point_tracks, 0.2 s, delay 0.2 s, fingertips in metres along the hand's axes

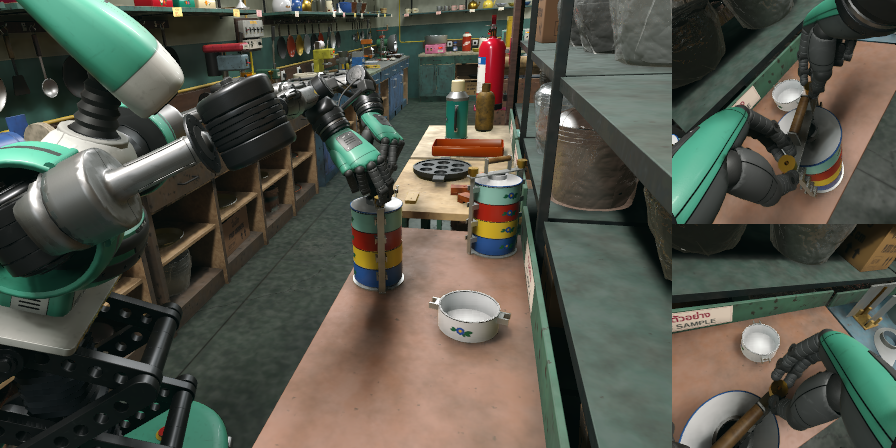R 80 -53 892, 34 81 48, 44 32 -84, 14, tips 15 32 124, 24 61 125, 6 61 125, -10 42 56, -22 42 51. L 76 -101 1011, -18 97 19, -64 -26 73, 14, tips 15 -33 124, 24 -61 125, 7 -63 126, -10 -42 56, -22 -42 51. Base. Camera 507, -6 -92 -38
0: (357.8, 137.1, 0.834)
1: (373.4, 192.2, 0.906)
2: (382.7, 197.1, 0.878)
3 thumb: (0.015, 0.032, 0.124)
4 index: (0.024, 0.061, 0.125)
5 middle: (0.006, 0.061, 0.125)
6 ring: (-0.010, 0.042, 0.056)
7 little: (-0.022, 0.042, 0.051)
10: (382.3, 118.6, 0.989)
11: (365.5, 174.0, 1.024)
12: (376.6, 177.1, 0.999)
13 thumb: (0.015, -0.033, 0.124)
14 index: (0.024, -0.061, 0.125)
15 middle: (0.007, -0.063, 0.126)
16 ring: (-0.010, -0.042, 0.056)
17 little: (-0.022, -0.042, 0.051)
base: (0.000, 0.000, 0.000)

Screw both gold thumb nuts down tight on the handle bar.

0: (358.2, 137.0, 0.832)
1: (371.8, 191.6, 0.908)
2: (383.9, 197.1, 0.875)
3 thumb: (0.015, 0.028, 0.124)
4 index: (0.025, 0.065, 0.125)
5 middle: (0.006, 0.065, 0.125)
6 ring: (-0.009, 0.042, 0.056)
7 little: (-0.021, 0.041, 0.051)
10: (381.8, 118.2, 0.990)
11: (363.8, 173.4, 1.026)
12: (377.7, 177.0, 0.997)
13 thumb: (0.015, -0.028, 0.124)
14 index: (0.024, -0.065, 0.125)
15 middle: (0.006, -0.067, 0.126)
16 ring: (-0.011, -0.042, 0.056)
17 little: (-0.021, -0.041, 0.052)
